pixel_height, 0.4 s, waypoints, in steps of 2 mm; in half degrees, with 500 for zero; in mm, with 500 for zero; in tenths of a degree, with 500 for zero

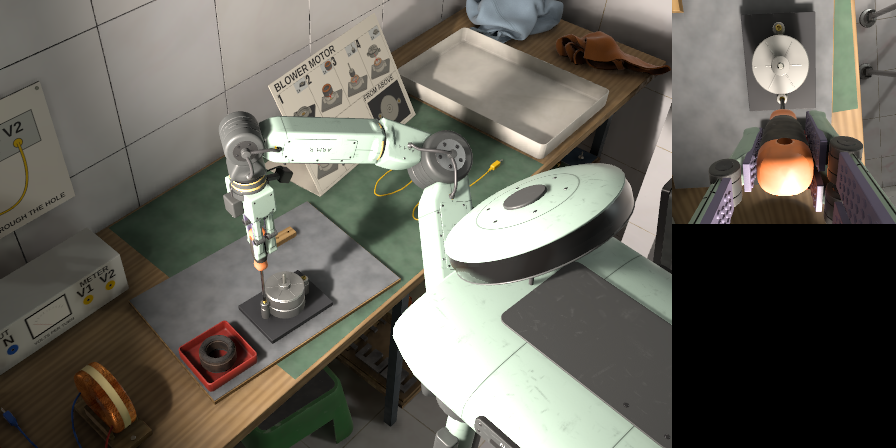R -144 1051 1033, 5 100 1, 60 -2 -80, 31. Base. Camera 2148, 0 70 72, 100 0 0

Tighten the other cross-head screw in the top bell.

R258239550500415500469
